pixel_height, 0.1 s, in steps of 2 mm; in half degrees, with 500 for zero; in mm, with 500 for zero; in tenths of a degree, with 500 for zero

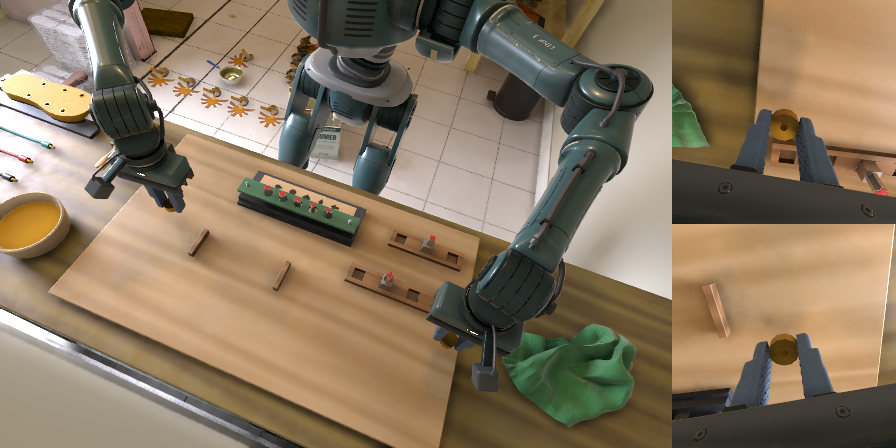R -258 566 388, 0 100 0, -96 0 29, 25. L 224 564 154, 1 100 -1, -90 1 44, 25. Base. Camera 1486, 7 84 53, 100 -8 0

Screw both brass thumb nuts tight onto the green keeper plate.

R186186475500475500494 L437309475500471500494 B500500500
